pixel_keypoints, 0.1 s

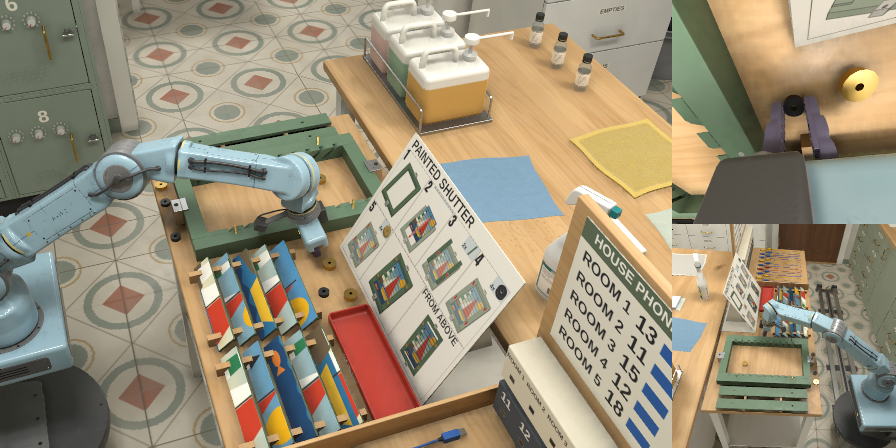R -50 40 1614, 16 68 71, 33 64 -69, 20. Base. Camera 1968, 2 -74 -67

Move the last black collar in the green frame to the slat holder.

R464467500472513503480540496 B500500500
